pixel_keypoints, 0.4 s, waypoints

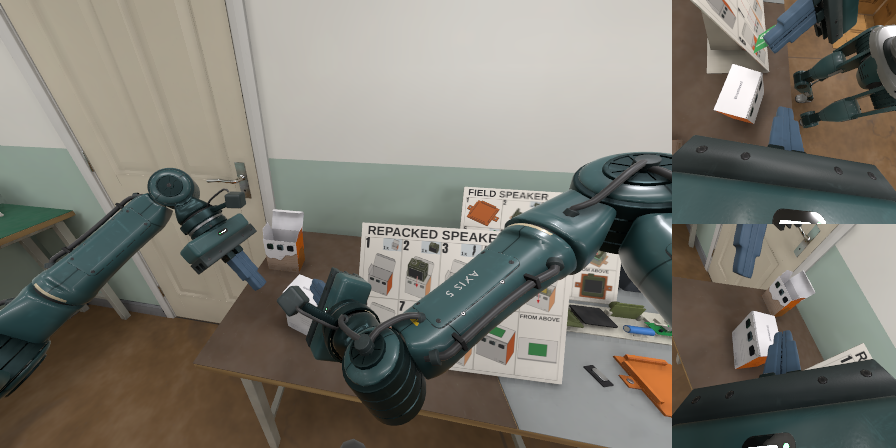R -32 113 401, -37 -12 92, 34 -94 2, 0. L -145 107 412, 59 79 17, -40 47 -79, 0. Base. Camera 515, 0 -86 -51

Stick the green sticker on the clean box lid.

R489627643 L409491633444563629449554625
